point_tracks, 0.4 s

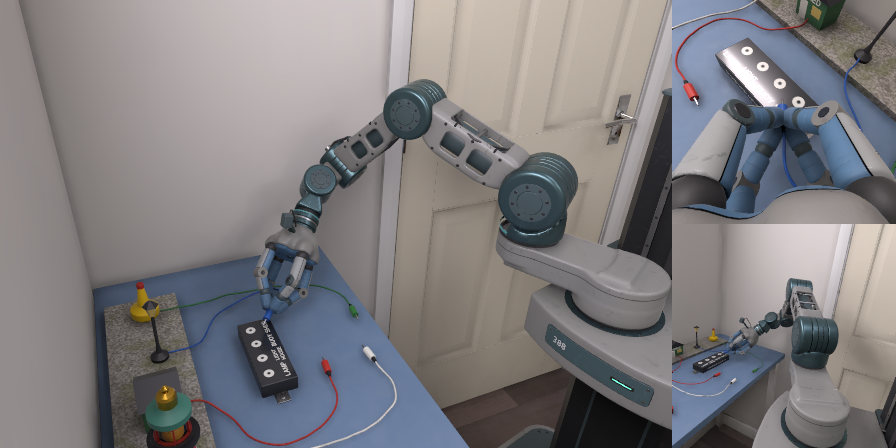R -121 150 1036, -32 88 -35, -58 11 81, 5, tips 0 -11 157, 9 0 157, 0 14 157, -14 0 157. Camera 699, 1 -87 -48
0: (293.3, 245.0, 1.078)
1: (274.7, 301.4, 1.026)
2: (268.4, 301.3, 1.046)
3: (0.000, -0.011, 0.157)
4: (0.009, 0.000, 0.157)
5: (0.000, 0.014, 0.157)
6: (-0.014, 0.000, 0.157)

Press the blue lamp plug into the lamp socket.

0: (301.8, 239.3, 1.027)
1: (283.5, 300.9, 0.998)
2: (274.9, 298.0, 1.008)
3: (0.000, -0.004, 0.153)
4: (-0.002, 0.000, 0.150)
5: (0.000, 0.000, 0.151)
6: (-0.003, 0.000, 0.151)
